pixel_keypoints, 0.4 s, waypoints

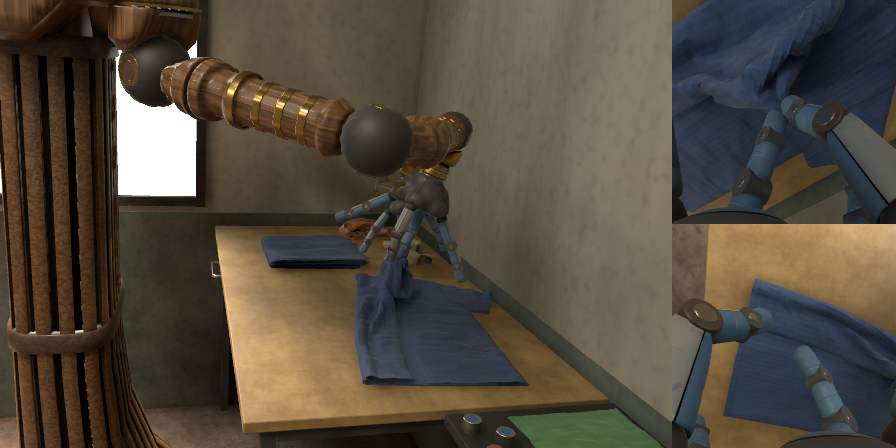R 128 62 1352, -40 90 17, 33 -3 94, 35, tips 0 -28 179, 146 0 157, 0 27 179, -146 0 157. L 196 71 1813, -7 96 27, -22 -27 94, 0, tips 0 10 182, 121 0 175, 0 -8 183, -121 0 175. Base. Camera 1484, 7 -96 -26

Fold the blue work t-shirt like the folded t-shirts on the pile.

R582466500555543498562540502t500499500i500500500m500500500r500500500 L570473500564531502567536497t500462472i500500500m500555456r500500500 B501500500
